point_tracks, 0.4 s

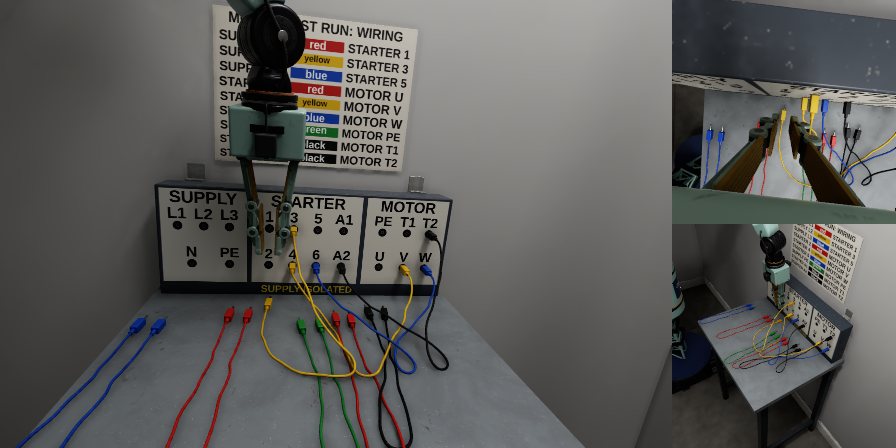R -127 31 636, -8 92 38, 99 5 10, 22. Base. Camera 337, 7 -97 -24
0: (268.7, 177.9, 0.591)
1: (257.0, 238.9, 0.634)
2: (279.5, 239.8, 0.638)
base: (0.000, 0.000, 0.000)

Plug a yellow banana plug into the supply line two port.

0: (267.6, 218.6, 0.609)
1: (256.3, 275.2, 0.652)
2: (278.1, 275.9, 0.657)
